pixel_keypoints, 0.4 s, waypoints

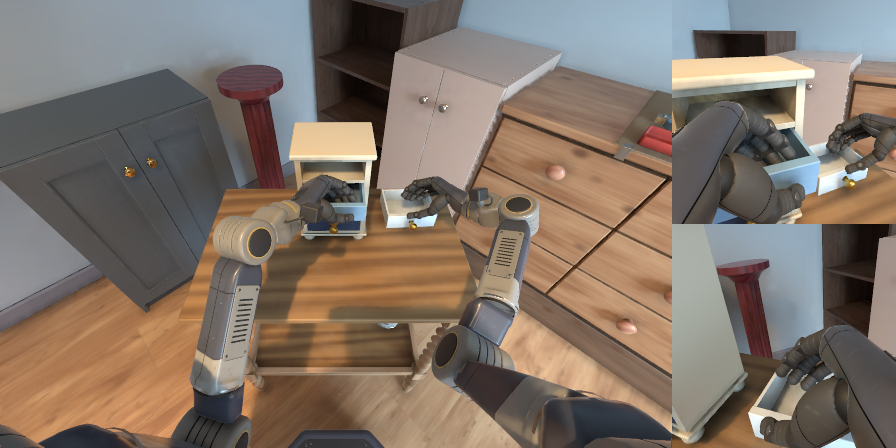R 182 -48 732, -75 35 56, -9 -89 44, 42, tips 14 18 125, 21 75 125, 4 75 125, -12 76 122, -28 77 110. L 26 -34 594, 70 26 67, -3 94 -34, 24, tips 15 -27 124, 21 -66 126, 4 -65 125, -13 -63 121, -27 -66 109. Base. Head 0 48. Camera 1348, 0 -67 -75

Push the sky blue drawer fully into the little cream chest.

R619439500574488498570452502t500500500i500500500m500500500r500500500l500500500 L464434467512478474511452471t500498500i500501500m501500500r500498500l500499500 B500500500 E501500
